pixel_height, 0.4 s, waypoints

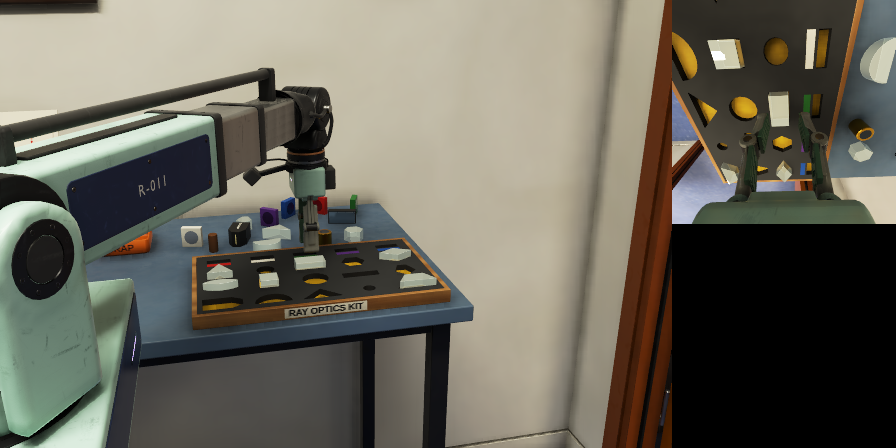R -54 393 1058, 0 100 0, -20 0 98, 38. Base. Camera 462, -1 33 94, 100 2 0

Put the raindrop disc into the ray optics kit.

R307198095500500500518 B500500500
